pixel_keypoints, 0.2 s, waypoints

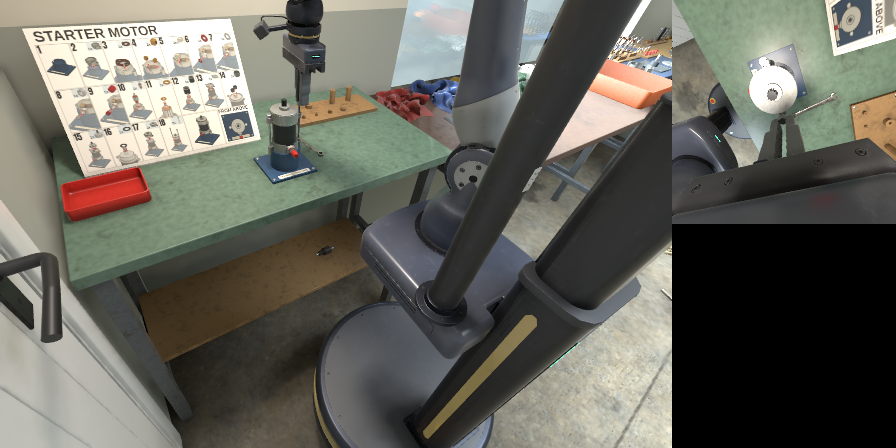R -77 -287 773, -9 73 68, -50 -62 60, 9. Base. Camera 1353, 9 -72 -69

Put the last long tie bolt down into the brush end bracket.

R467228503467316506464310500
